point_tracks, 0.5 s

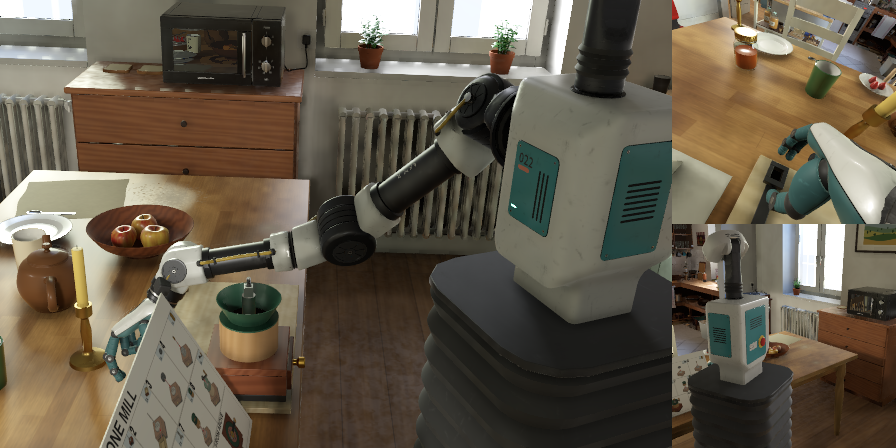R -368 274 1405, 9 99 9, -100 8 2, 48, tips 15 15 124, 24 78 125, 7 78 125, -10 41 66, -22 39 59. Base. Camera 902, 4 -91 -41
0: (129.0, 307.2, 1.394)
1: (154.5, 369.3, 1.405)
2: (117.9, 372.3, 1.406)
3: (0.015, 0.015, 0.124)
4: (0.024, 0.078, 0.125)
5: (0.007, 0.078, 0.125)
6: (-0.010, 0.041, 0.066)
7: (-0.022, 0.039, 0.059)
base: (0.000, 0.000, 0.000)

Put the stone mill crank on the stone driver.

0: (129.2, 318.4, 1.404)
1: (154.6, 380.1, 1.414)
2: (118.1, 383.0, 1.415)
3: (0.015, 0.014, 0.124)
7: (-0.021, 0.040, 0.059)
